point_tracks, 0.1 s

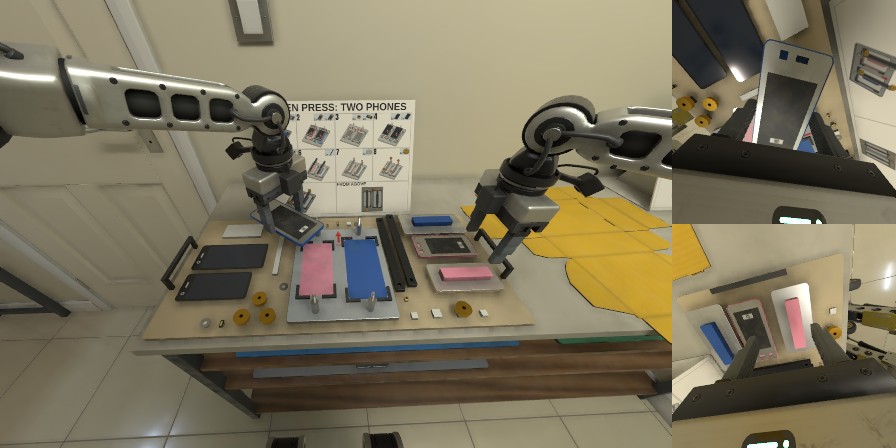R 280 31 422, 0 75 66, 4 66 -75, 72. L -109 -16 479, 0 74 67, 58 -54 60, 75. Base. Camera 1229, 0 -75 -66
0: (518.2, 184.9, 0.342)
1: (471.4, 223.4, 0.456)
2: (497.6, 258.8, 0.388)
10: (274.0, 163.7, 0.399)
11: (299.3, 204.5, 0.508)
12: (267.3, 227.6, 0.451)
base: (0.000, 0.000, 0.000)

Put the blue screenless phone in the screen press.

0: (518.3, 184.9, 0.342)
1: (471.4, 223.4, 0.456)
2: (497.6, 258.8, 0.388)
10: (305.1, 169.4, 0.381)
11: (328.3, 213.8, 0.481)
12: (290.9, 231.1, 0.442)
